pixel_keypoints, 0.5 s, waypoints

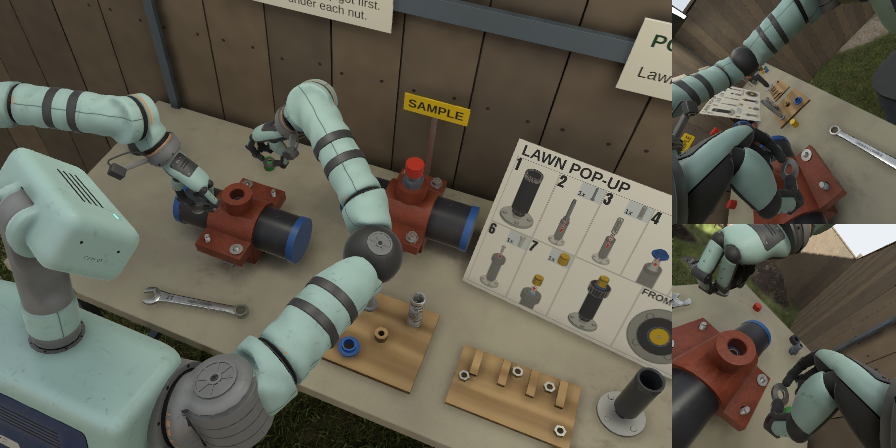R -130 -119 1200, 1 63 77, -88 -37 31, 11, tips 14 23 91, 15 55 92, 5 38 53. L -250 -30 1128, 1 64 77, -94 -25 22, 11, tips 14 -23 91, 15 -54 92, 5 -38 53. Base. Camera 1018, -1 -63 -77

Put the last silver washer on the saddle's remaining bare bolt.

R428339498439411500429406497t500508497i501492496m500500500 L352406498360474497369478500t501492496i501509496m500500501 B502509500
